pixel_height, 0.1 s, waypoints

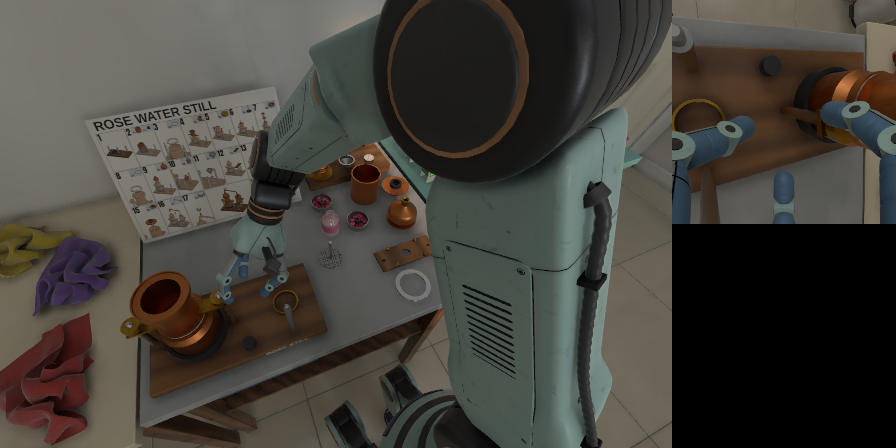R -167 508 263, -32 86 -39, -94 -26 21, 61, tips 0 -34 147, 42 16 147, -31 18 147. Base. Camera 627, 0 78 63, 100 0 0

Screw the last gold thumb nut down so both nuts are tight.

R246284134504495500479t500508500i483499500m507496500 B500500500
